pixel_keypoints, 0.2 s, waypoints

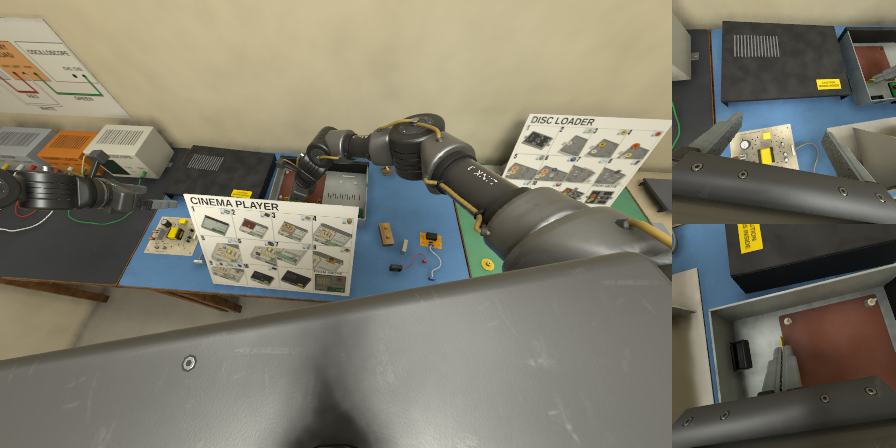R -158 -94 808, -47 37 81, 11 -88 46, 0. L -513 -78 641, 25 -7 97, 90 38 -21, 110. Base. Camera 701, 0 -48 -88

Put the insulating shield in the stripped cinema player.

R467435504454468497457453510 L269454501
